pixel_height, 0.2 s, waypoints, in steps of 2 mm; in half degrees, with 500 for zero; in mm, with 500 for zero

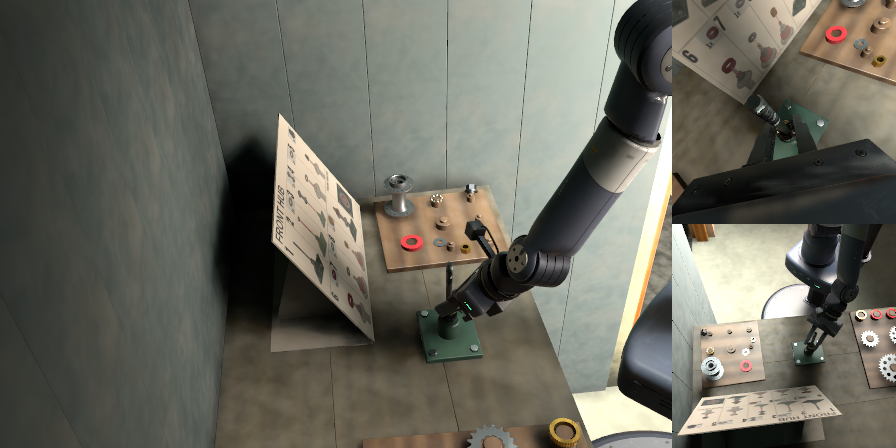R 116 845 841, -50 75 43, 65 0 76, 28. Camera 1727, -6 62 79, 100 9 0

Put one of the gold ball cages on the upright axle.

R448304439500500500497
